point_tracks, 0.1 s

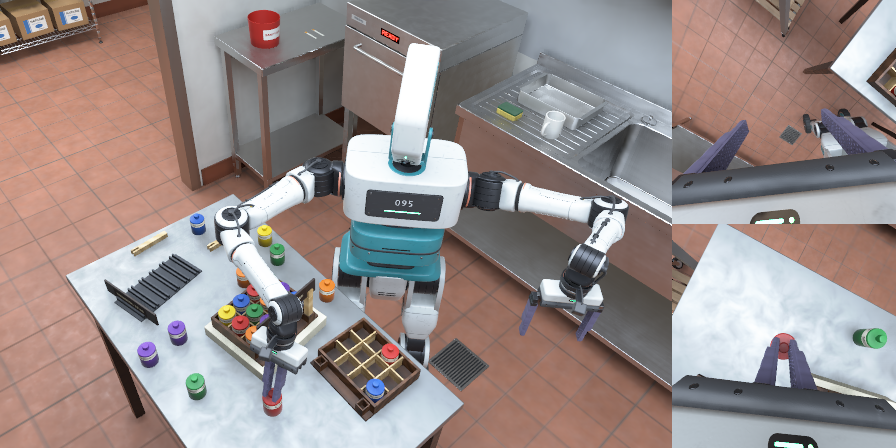R -156 411 1409, -17 86 49, -87 -37 34, 17. L 530 265 1426, -4 72 69, -99 -9 4, 128. Base. Camera 1406, 4 -72 -69
0: (276.8, 355.3, 1.350)
1: (277.0, 395.5, 1.403)
2: (264.6, 388.5, 1.415)
10: (565.7, 300.1, 1.343)
11: (520.0, 327.8, 1.429)
12: (580.8, 333.9, 1.423)
base: (0.000, 0.000, 0.000)

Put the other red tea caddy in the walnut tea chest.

0: (296.3, 337.1, 1.378)
1: (292.9, 375.2, 1.435)
2: (286.1, 371.3, 1.442)
10: (565.7, 300.0, 1.343)
11: (520.1, 327.8, 1.429)
12: (580.8, 333.8, 1.423)
